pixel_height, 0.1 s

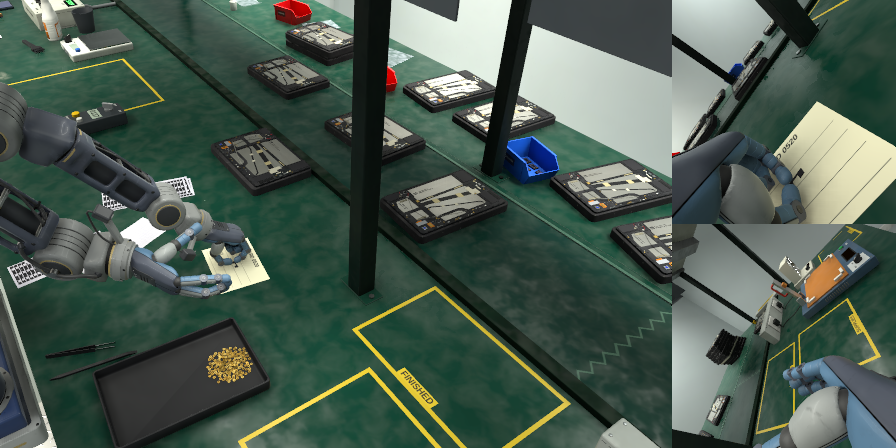R -195 608 695, 84 -5 54, 51 43 -75, 81, tips 13 -10 103, 18 89 104, 3 90 105, -11 90 102. L -216 852 947, 6 100 3, -90 7 -43, 0, tips 14 -29 89, 16 -44 91, 6 -37 60, -8 -34 53. Camera 849, 0 62 79, 100 0 0

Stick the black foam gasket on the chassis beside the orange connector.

R209253241500500500500 L234261000500500500500t500498500i501503499m500500497r500500499
